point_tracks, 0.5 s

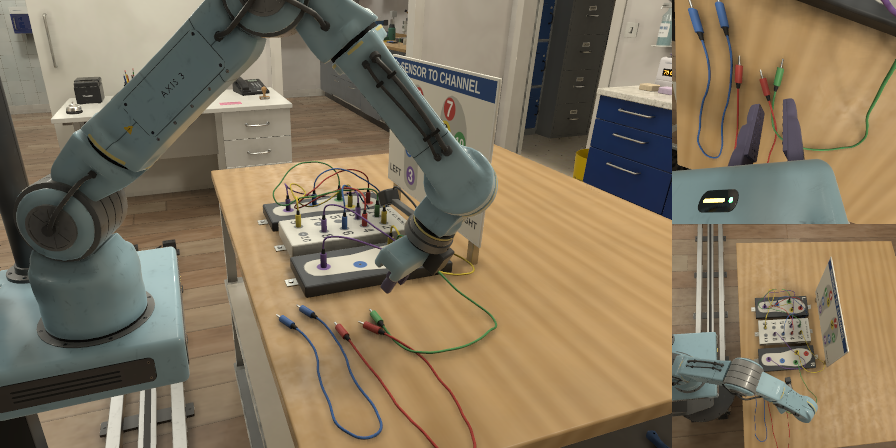R 98 81 770, -33 70 64, 67 -30 67, 23. Base. Camera 480, 0 -91 -41
0: (434.6, 221.4, 0.693)
1: (390.5, 281.6, 0.755)
2: (407.2, 271.0, 0.785)
base: (0.000, 0.000, 0.000)

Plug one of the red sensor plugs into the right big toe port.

0: (445.7, 257.8, 0.692)
1: (390.1, 309.0, 0.752)
2: (403.3, 295.8, 0.784)
